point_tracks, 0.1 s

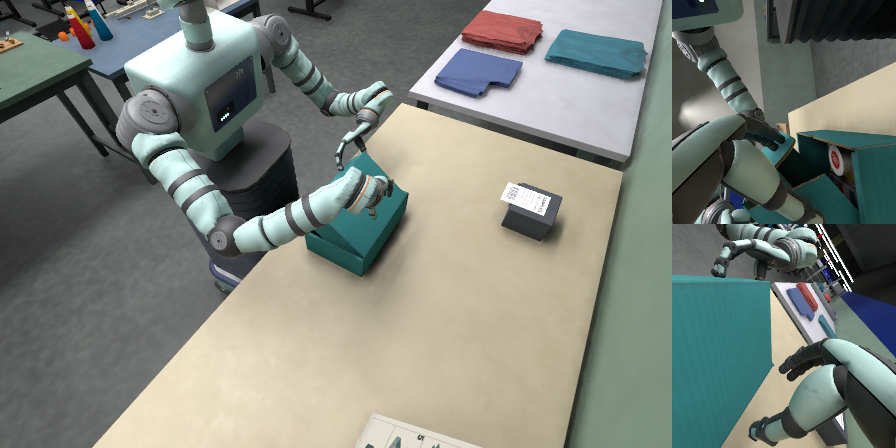R 107 -49 833, 22 53 82, 45 -80 40, 58, tips 13 4 105, 18 74 105, 4 75 106. L 55 -165 964, 17 98 8, 91 -19 36, 80, tips 13 7 104, 18 -85 104, 3 -86 106. Base. Camera 1579, -4 -61 -79
0: (372.3, 170.3, 0.735)
1: (372.4, 215.5, 0.818)
2: (385.3, 190.6, 0.849)
3: (0.013, 0.004, 0.105)
4: (0.018, 0.074, 0.105)
5: (0.004, 0.075, 0.106)
10: (347.3, 121.2, 0.955)
11: (370.1, 161.9, 0.982)
12: (338.3, 166.4, 0.946)
13: (0.013, 0.007, 0.104)
14: (0.018, -0.085, 0.104)
15: (0.003, -0.086, 0.106)
base: (0.000, 0.000, 0.000)

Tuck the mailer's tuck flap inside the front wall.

0: (395.7, 176.8, 0.768)
1: (386.5, 220.0, 0.850)
2: (401.5, 196.7, 0.884)
3: (0.013, 0.002, 0.105)
4: (0.018, 0.077, 0.105)
5: (0.004, 0.077, 0.106)
10: (347.4, 121.3, 0.955)
11: (370.1, 162.0, 0.982)
12: (338.6, 166.5, 0.946)
13: (0.013, 0.006, 0.105)
14: (0.018, -0.085, 0.105)
15: (0.004, -0.086, 0.105)
